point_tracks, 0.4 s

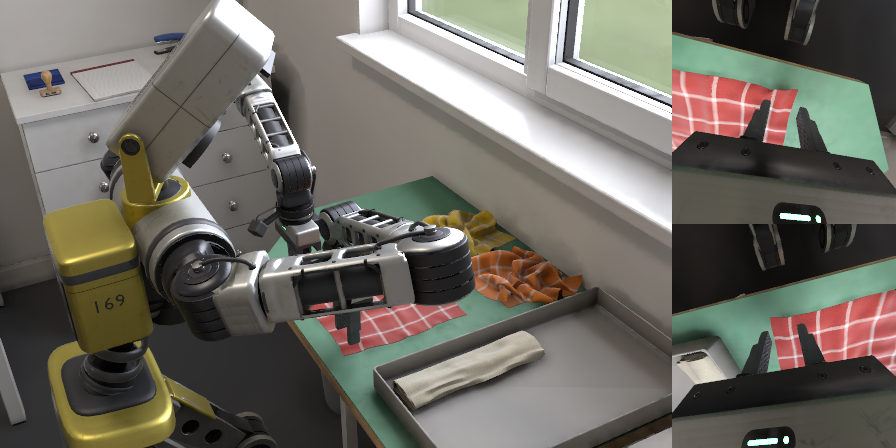R 19 179 1350, 5 86 50, -43 -44 79, 37. L -66 92 1507, 6 86 50, -43 -43 79, 38. Base. Camera 875, -5 -86 -50
0: (343.3, 269.5, 1.290)
1: (353.9, 337.5, 1.327)
2: (339.1, 319.2, 1.373)
10: (295.0, 216.8, 1.446)
11: (294.2, 264.3, 1.530)
12: (306.3, 278.9, 1.484)
base: (0.000, 0.000, 0.000)

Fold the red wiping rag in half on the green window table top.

0: (343.3, 268.6, 1.289)
1: (353.8, 336.8, 1.326)
2: (339.0, 318.5, 1.372)
10: (294.9, 215.8, 1.445)
11: (294.2, 263.4, 1.529)
12: (306.2, 278.0, 1.483)
